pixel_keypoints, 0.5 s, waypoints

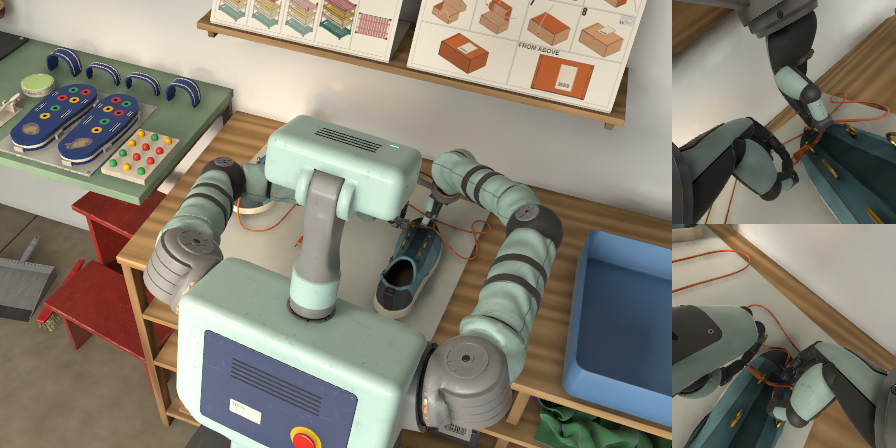R 198 2 1501, -34 84 43, 34 -31 89, 5, tips 14 26 91, 15 52 91, 5 36 62. L 147 -9 1518, 19 62 76, -42 75 -51, 0, tips 15 -32 90, 16 -43 92, 5 -38 53. Base. Camera 1123, 5 -72 -70

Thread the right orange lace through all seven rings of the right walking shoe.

R603436505572502504576495508t501499500i500500500m500500500 L557441500562498500565488500t501493496i501506496m500500500 B500500500
